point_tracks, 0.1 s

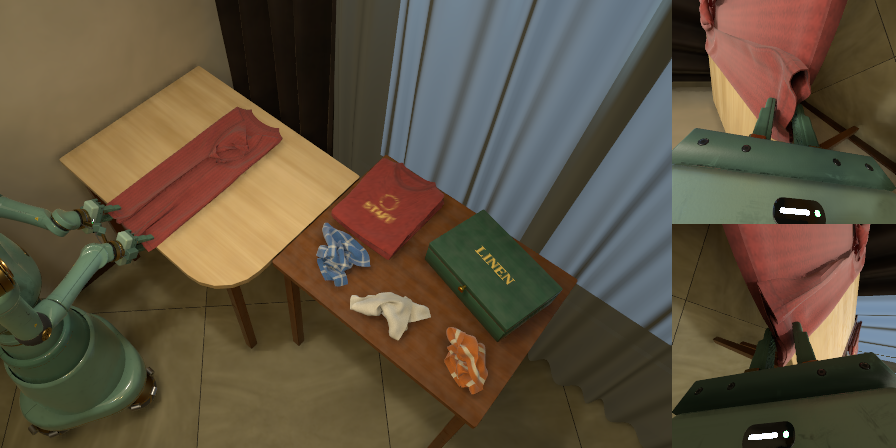R -646 60 1862, 53 -19 83, 40 -80 -44, 24. L -784 -44 1922, 52 -19 83, -40 81 44, 24. Base. Camera 1615, 2 -54 -84
0: (117.4, 248.6, 1.762)
1: (145.8, 245.5, 1.871)
2: (149.0, 235.4, 1.852)
10: (84.1, 216.9, 1.823)
11: (113.4, 215.8, 1.932)
12: (116.2, 205.6, 1.913)
base: (0.000, 0.000, 0.000)

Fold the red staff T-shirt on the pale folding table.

0: (116.1, 249.0, 1.758)
1: (145.0, 244.8, 1.865)
2: (147.5, 236.9, 1.850)
10: (83.0, 217.2, 1.819)
11: (112.7, 214.9, 1.926)
12: (114.8, 207.0, 1.911)
